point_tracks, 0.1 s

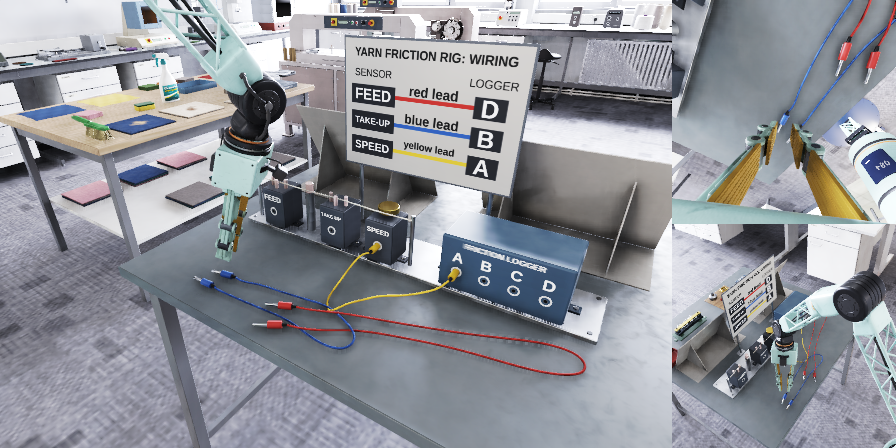R -236 46 947, -28 82 50, -14 48 -87, 28. Camera 582, -2 -87 -48
0: (236.0, 197.5, 0.888)
1: (230.8, 238.5, 0.968)
2: (223.1, 249.9, 0.927)

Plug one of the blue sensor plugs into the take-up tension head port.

0: (236.1, 199.0, 0.888)
1: (231.3, 239.7, 0.969)
2: (223.0, 251.1, 0.928)
